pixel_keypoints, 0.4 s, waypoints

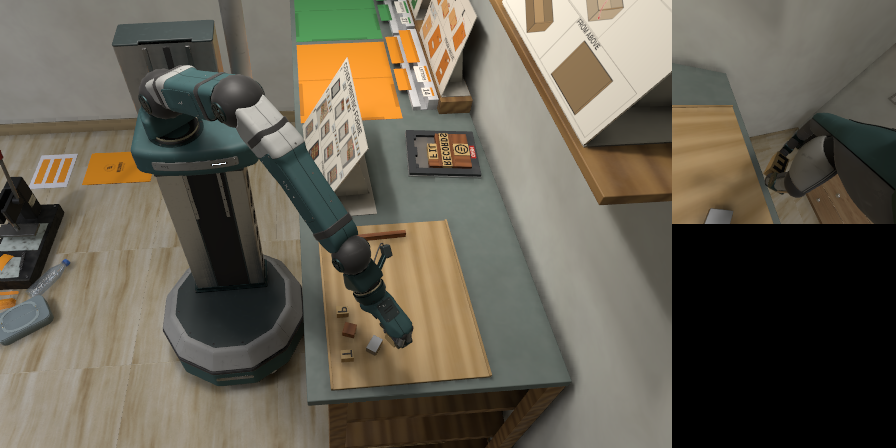R 125 240 1100, 6 59 81, 63 61 -49, 15, tips 15 25 125, 16 66 125, 6 44 66. Base. Camera 1172, 0 -63 -77

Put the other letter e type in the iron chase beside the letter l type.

R560625502554657498561668505t500506499i500494499m500500500 B421495578
